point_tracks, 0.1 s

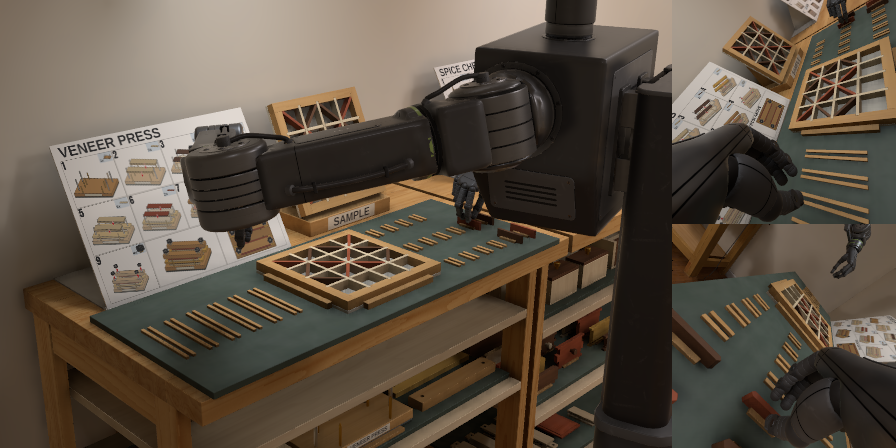R 280 -18 1952, -16 92 36, -72 14 -68, 12, tips 13 27 104, 20 52 105, 5 51 105, -8 33 56, -18 33 51. L -150 23 1484, 0 94 35, -2 35 -94, 13, tips 13 -27 105, 20 -52 106, 5 -52 105, -8 -34 56, -18 -33 50. Base. Camera 705, 0 -94 -35
0: (481.3, 160.1, 1.909)
1: (473.6, 213.1, 1.963)
2: (464.0, 215.2, 1.941)
3: (0.013, 0.027, 0.104)
4: (0.020, 0.052, 0.105)
5: (0.005, 0.051, 0.105)
6: (-0.008, 0.033, 0.056)
7: (-0.018, 0.033, 0.051)
10: (238.0, 164.9, 1.442)
11: (239.3, 241.0, 1.469)
12: (241.7, 233.5, 1.499)
13: (0.013, -0.027, 0.105)
14: (0.020, -0.052, 0.106)
15: (0.005, -0.052, 0.105)
16: (-0.008, -0.034, 0.056)
17: (-0.018, -0.033, 0.050)
base: (0.000, 0.000, 0.000)

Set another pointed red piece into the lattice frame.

0: (480.6, 163.9, 1.911)
1: (472.9, 216.7, 1.966)
2: (463.3, 218.8, 1.944)
3: (0.012, 0.027, 0.104)
6: (-0.009, 0.033, 0.056)
16: (-0.008, -0.034, 0.055)
